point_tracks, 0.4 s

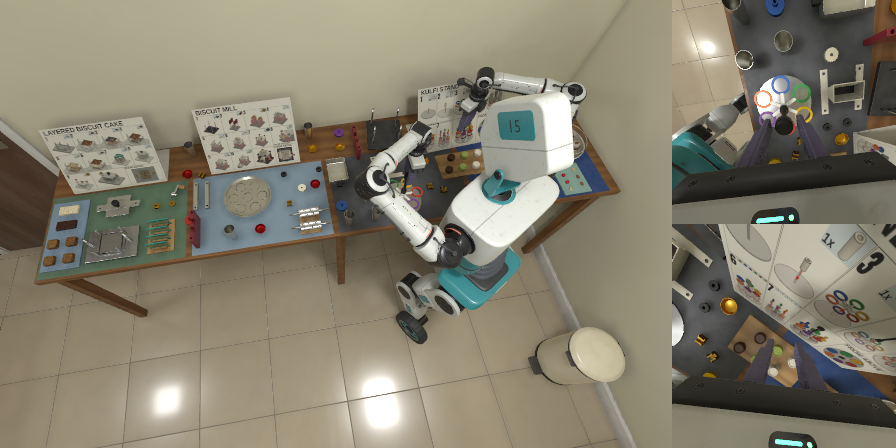R 567 -435 1566, 2 45 89, 76 -59 28, 38. L 288 -191 1421, 2 45 89, -17 -88 45, 46. Base. Camera 2175, -2 -45 -89
0: (472.0, 104.5, 1.459)
1: (458.8, 128.2, 1.558)
2: (467.4, 121.5, 1.574)
10: (412.0, 157.0, 1.313)
11: (404.6, 168.8, 1.435)
12: (408.8, 182.3, 1.406)
base: (0.000, 0.000, 0.000)

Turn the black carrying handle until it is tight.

0: (472.0, 104.5, 1.459)
1: (458.7, 128.2, 1.558)
2: (467.3, 121.5, 1.574)
10: (412.1, 157.0, 1.313)
11: (406.0, 173.4, 1.425)
12: (407.5, 177.5, 1.416)
base: (0.000, 0.000, -0.001)
